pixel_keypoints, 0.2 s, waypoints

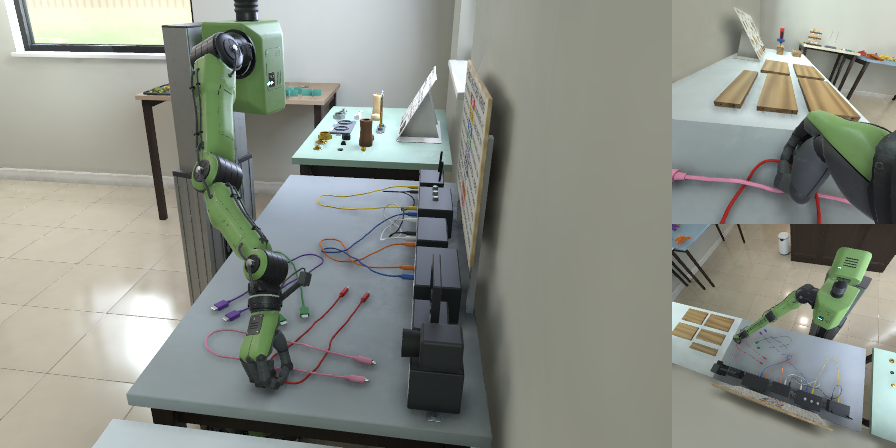R -100 297 972, 36 91 19, -45 35 -82, 0, tips 18 37 107, 19 51 108, 7 44 74, -10 40 66. Base. Camera 663, 0 -91 -41

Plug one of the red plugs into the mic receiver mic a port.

R420655502448733504441745499t502520487i504481485m500500497r500500497 B500500500
